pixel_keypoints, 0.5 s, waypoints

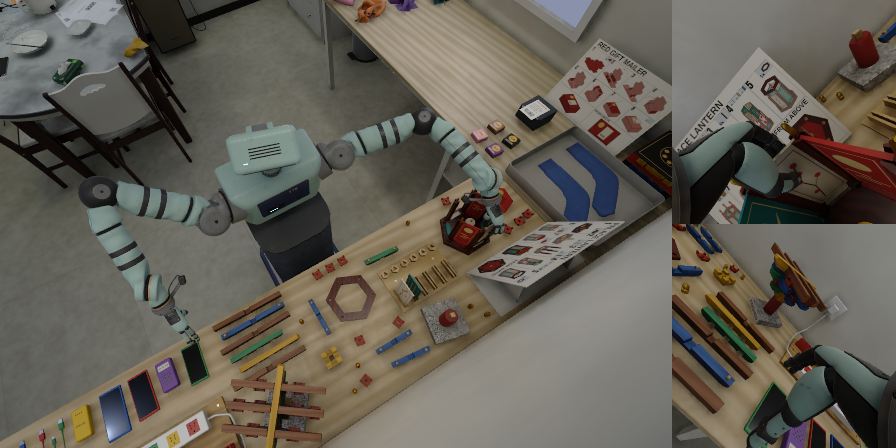R -467 328 1086, 4 44 90, 50 77 -40, 81, tips 13 -10 103, 18 89 104, 3 90 105. L 548 18 1210, 8 50 86, -52 -72 46, 14, tips 13 -26 104, 18 -53 105, 4 -52 105. Base. Camera 2052, -4 -44 -90

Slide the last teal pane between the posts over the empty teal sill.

R337640500350630500360671500 L668468448651489456660504450t500503501i500497500m500496501 B500500500
